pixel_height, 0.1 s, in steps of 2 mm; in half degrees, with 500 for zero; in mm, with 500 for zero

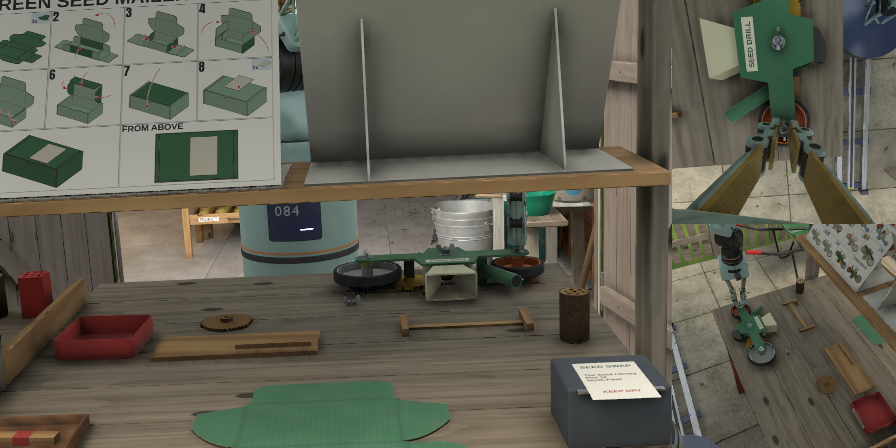R 319 415 1820, -1 100 1, 23 0 97, 14. Camera 1363, -1 21 98, 100 5 0

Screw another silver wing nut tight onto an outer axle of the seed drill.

R516233471499510499486
